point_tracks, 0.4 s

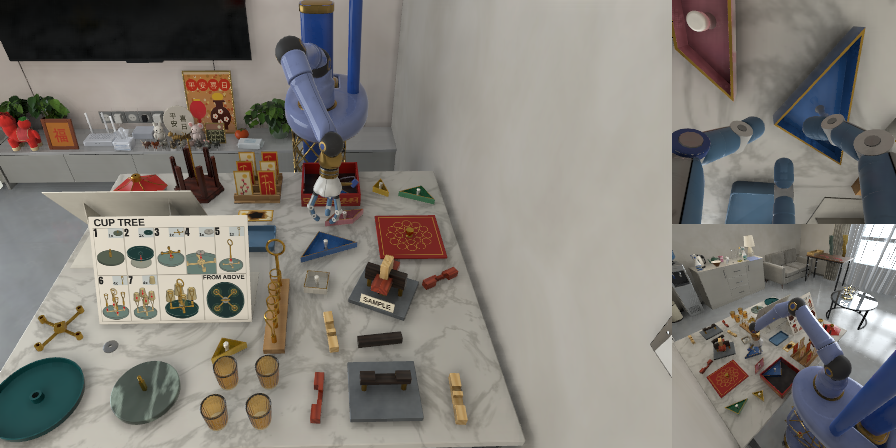R -34 -25 1488, -8 85 52, -21 49 -84, 38, tips 0 -27 147, 23 13 147, -23 13 146. Base. Camera 1027, 0 -77 -64
0: (327.2, 182.6, 1.425)
1: (326.7, 211.1, 1.512)
2: (322.6, 219.6, 1.463)
3: (0.000, -0.027, 0.147)
4: (0.023, 0.013, 0.147)
5: (-0.023, 0.013, 0.146)
base: (0.000, 0.000, 0.000)

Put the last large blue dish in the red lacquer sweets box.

0: (323.0, 198.1, 1.376)
1: (321.9, 223.2, 1.473)
2: (324.4, 234.5, 1.428)
4: (0.023, 0.013, 0.146)
5: (-0.024, 0.013, 0.146)
